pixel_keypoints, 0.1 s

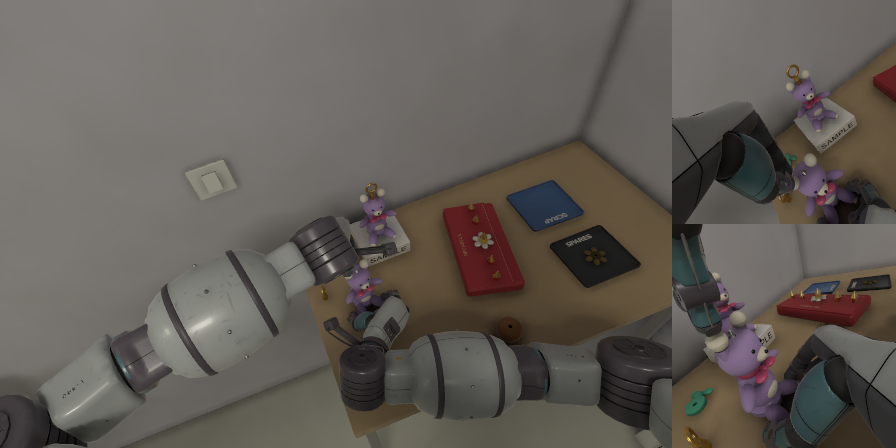R 80 191 945, -24 1 97, 84 -49 22, 43, tips 23 15 153, 22 102 155, 8 54 93. L 20 86 853, 17 62 76, 17 74 -65, 0, tips 21 -48 153, 25 -65 155, 9 -54 87. Base. Camera 872, -16 -63 -76

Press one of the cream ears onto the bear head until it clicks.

R553638501523632502544613500t498503500i499497500m500500499 L499511504t500497499i501503499m500500501 B500500500
